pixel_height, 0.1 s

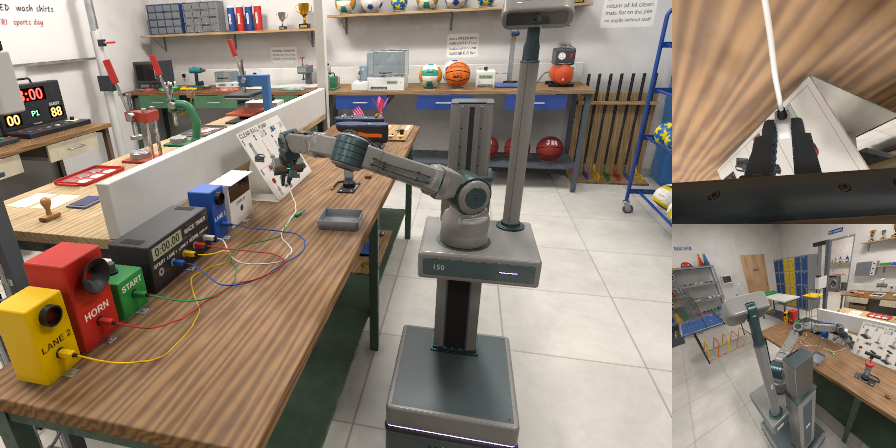R -213 535 1695, -19 83 52, -94 0 -35, 13. Base. Camera 618, -1 39 92, 100 4 0

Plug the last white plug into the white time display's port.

R278186081500473499487 B500500500
